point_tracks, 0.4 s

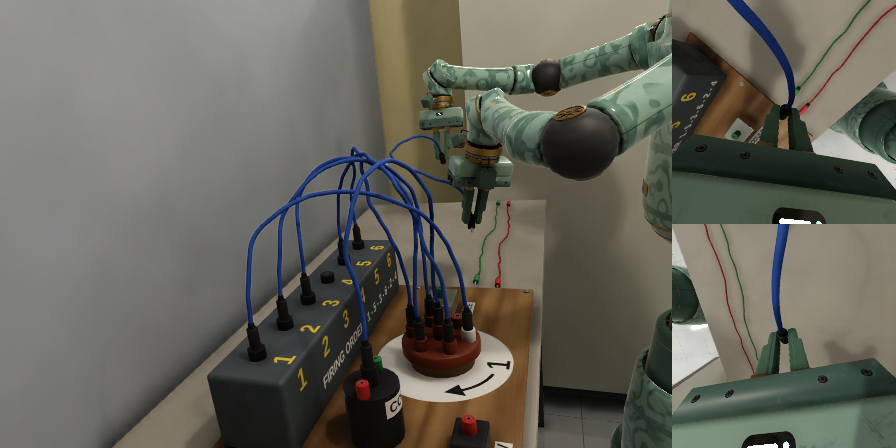R 289 -188 1398, 4 100 4, -93 2 38, 13. L 271 -14 1029, -4 90 44, 99 -1 10, 13. Base. Camera 1266, -14 -95 -29
0: (440.0, 109.3, 1.393)
1: (447.7, 153.3, 1.392)
2: (435.4, 154.2, 1.404)
10: (480.7, 158.6, 0.976)
11: (478.9, 215.7, 1.031)
12: (462.8, 215.8, 1.027)
base: (0.000, 0.000, 0.000)

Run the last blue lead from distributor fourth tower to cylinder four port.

0: (439.3, 105.3, 1.383)
1: (443.4, 148.8, 1.367)
2: (435.9, 149.4, 1.375)
10: (491.4, 154.9, 0.951)
11: (482.9, 209.7, 1.019)
12: (473.3, 210.1, 1.016)
